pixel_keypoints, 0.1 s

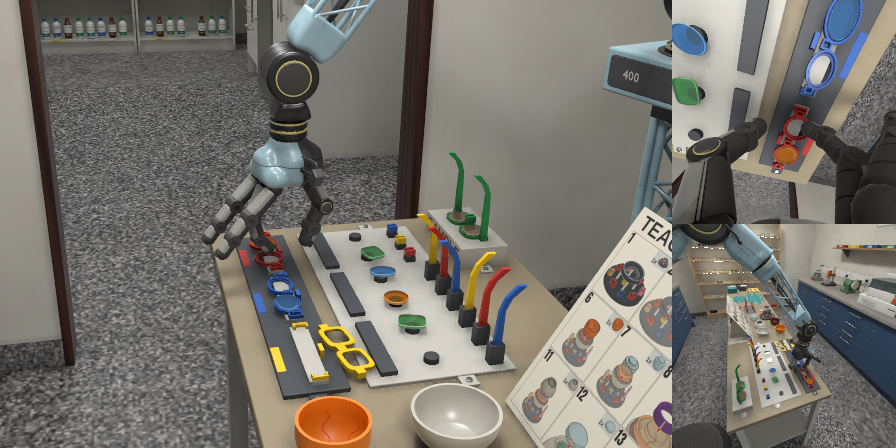R -81 23 1351, -4 91 41, -88 17 -45, 46, tips 0 -35 176, 30 125 157, 0 34 178, -30 125 157. Base. Camera 630, 3 -91 -41

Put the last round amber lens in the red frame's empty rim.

R476428481493523485457538478t500500500i500499500m500500500r500499501 B500500500
